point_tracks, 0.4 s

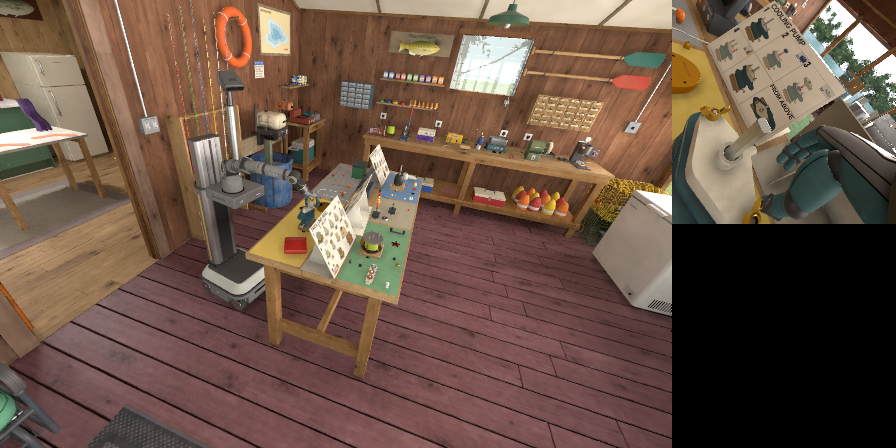R -149 -112 1708, -8 85 52, 99 1 13, 39, tips 11 13 105, 18 64 105, 4 64 105. Base. Camera 998, 8 -85 -52
0: (311.3, 186.7, 1.645)
1: (305.8, 204.6, 1.704)
2: (315.4, 204.8, 1.712)
3: (0.011, 0.013, 0.105)
4: (0.018, 0.064, 0.105)
5: (0.004, 0.064, 0.105)
base: (0.000, 0.000, 0.000)

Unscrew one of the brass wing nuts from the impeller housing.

0: (306.0, 186.0, 1.644)
1: (300.8, 204.0, 1.703)
2: (310.1, 204.2, 1.711)
3: (0.012, 0.015, 0.104)
5: (0.003, 0.065, 0.105)
